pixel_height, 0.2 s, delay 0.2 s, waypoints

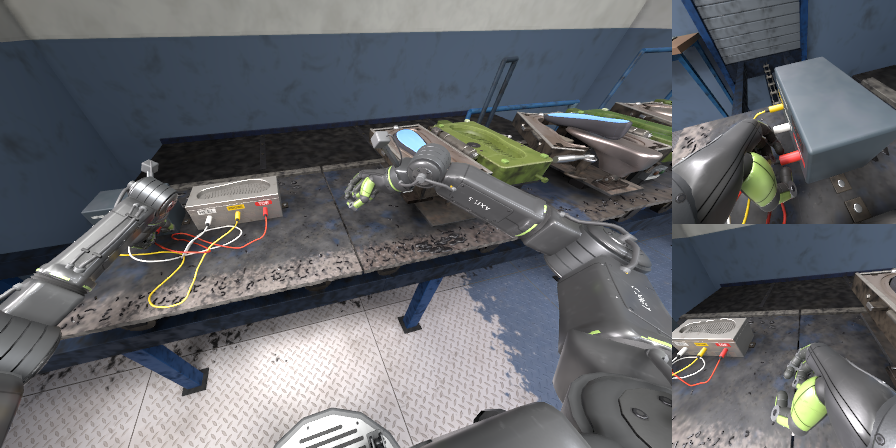R 25 350 464, -66 74 -13, -9 9 99, 9, tips 17 30 106, 18 65 108, 6 43 74, -10 40 66, -21 40 59. L -499 443 447, -9 89 45, 94 -7 32, 9, tips 17 -30 107, 17 -65 108, 6 -43 74, -10 -41 65, -21 -39 58. Base. Camera 473, 0 68 74, 100 1 0

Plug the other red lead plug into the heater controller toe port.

R345202122500501500501t500499500i500500500m500500499r500500500l500500500 L159232031500500500499t500498500i500503500m500500501r500501501l500500501 B500500500
